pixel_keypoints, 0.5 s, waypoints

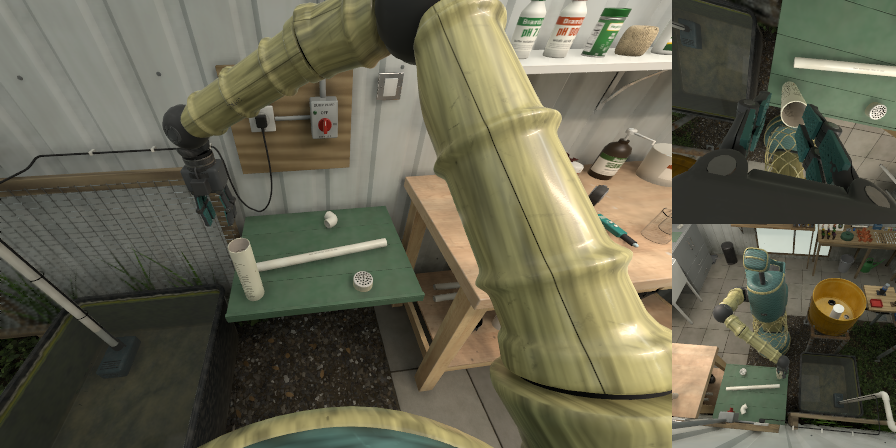R -303 -24 702, 1 76 66, 100 -4 3, 44. Base. Head -9 41. Camera 1496, 0 -75 -66

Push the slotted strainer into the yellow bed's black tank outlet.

R370429483365488488406485495 B500500500 E500500
